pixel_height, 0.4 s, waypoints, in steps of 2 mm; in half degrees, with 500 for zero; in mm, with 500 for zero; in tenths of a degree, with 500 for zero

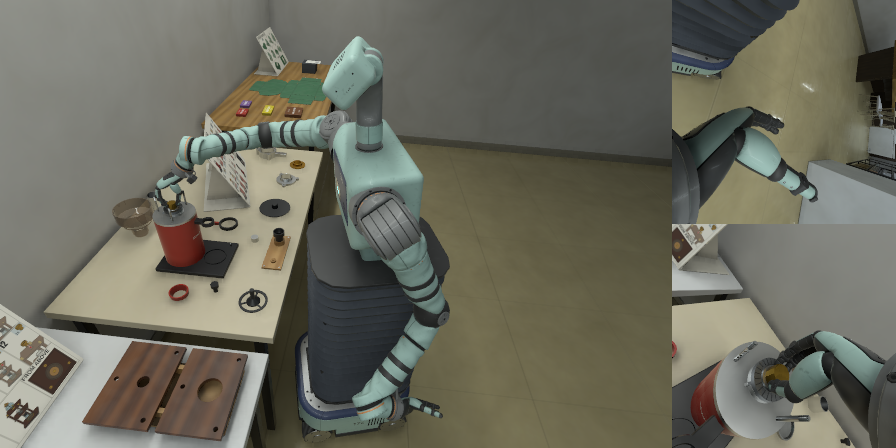R -487 676 930, 0 100 -1, -99 0 -13, 18, tips 11 24 104, 20 54 105, 4 56 104. L 327 981 444, 95 -7 -30, -23 -81 -54, 81, tips 13 10 103, 18 -89 104, 3 -90 105. Base. Camera 1633, 3 62 79, 100 -5 0

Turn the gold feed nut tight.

R170202479501593500484t506533484i497479491m500489496 L436411326
